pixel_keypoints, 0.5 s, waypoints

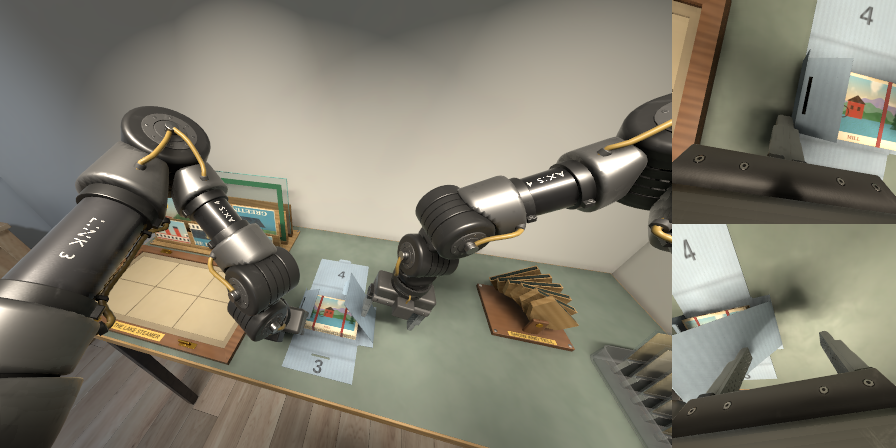R 116 209 504, -16 76 63, 96 26 -6, 95. L -111 243 557, 9 48 87, 97 14 -18, 0. Base. Camera 549, 0 -79 -61

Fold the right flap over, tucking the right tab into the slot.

R570611596538648588586662562 L440636505459646504451644504 B500500500
